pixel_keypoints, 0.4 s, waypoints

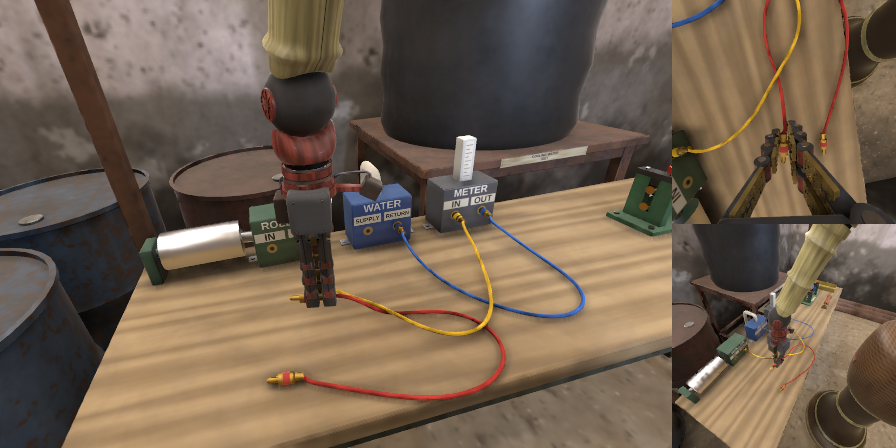R -23 102 515, 7 88 47, 2 47 -88, 11. Base. Camera 1260, -7 -88 -47

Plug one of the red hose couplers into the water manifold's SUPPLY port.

R502466593510559571505569596 B500500500
